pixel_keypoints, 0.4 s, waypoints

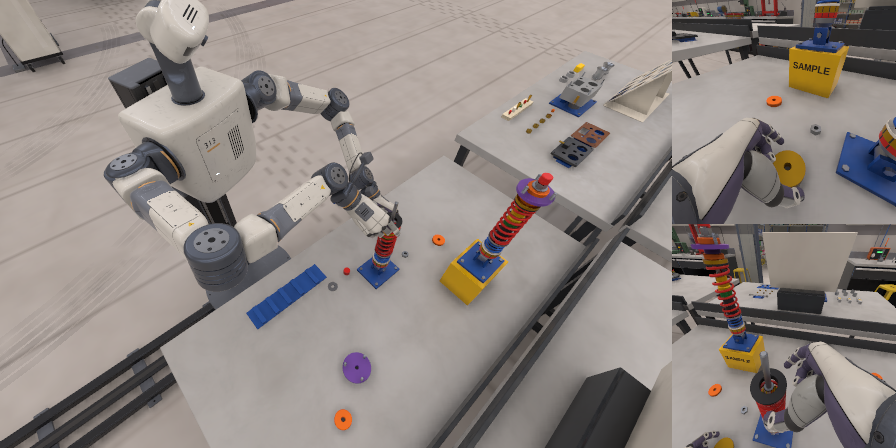R 142 -3 867, 45 24 86, 58 66 -48, 48, tips 15 3 124, 15 90 125, 6 44 74, -10 40 66, -22 39 59. L 195 23 1185, -1 95 31, -100 -1 -3, 48, tips 15 -4 124, 15 -90 126, 6 -44 74, -10 -40 66, -21 -39 59. Base. Camera 987, 3 -60 -80

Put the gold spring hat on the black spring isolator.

R520522479532526477544550478t500506501i500494500m500500500r500500500l500500499 L550467512542511512556511512t500494500i500506500m500500500r500500500l500500500 B500500500
